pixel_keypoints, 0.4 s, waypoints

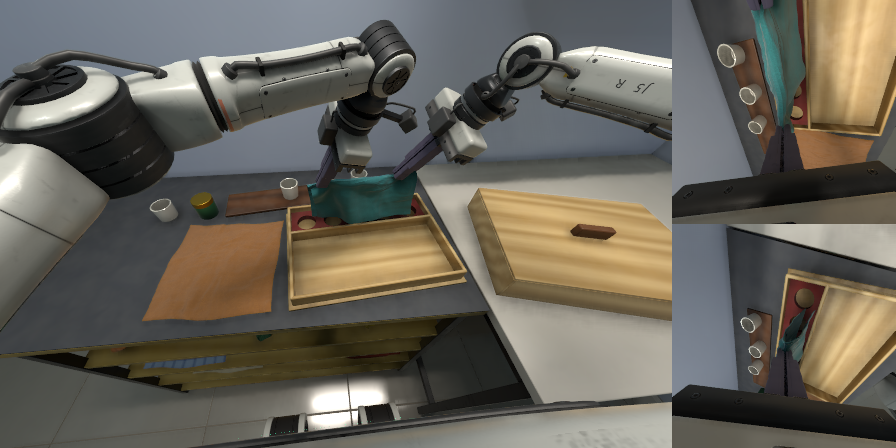R 148 -118 515, -45 40 80, 16 92 -37, 2. L -30 -96 495, -34 40 85, 16 92 -37, 2. Base. Camera 472, 0 -67 -74

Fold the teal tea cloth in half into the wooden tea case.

R615409472567450480570467475 L511423470491480474489463480 B500500500
